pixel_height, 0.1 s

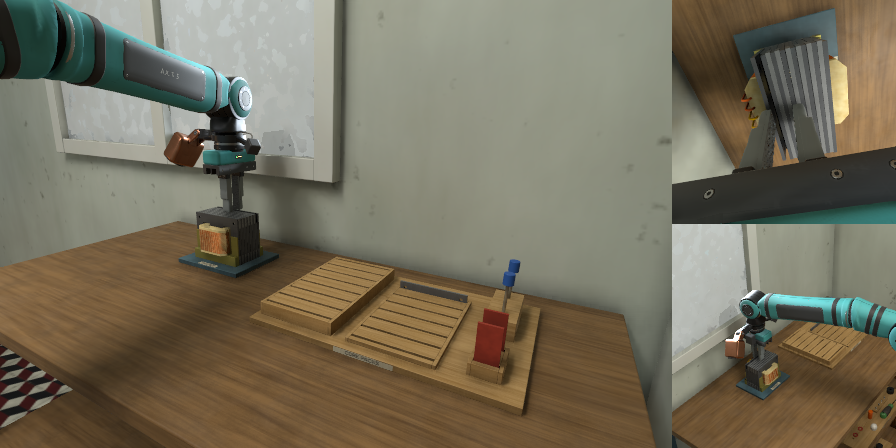R -224 197 856, 0 100 0, -50 0 -87, 20. Camera 324, 0 27 96, 100 -1 0

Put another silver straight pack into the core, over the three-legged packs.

R232204127500500500500
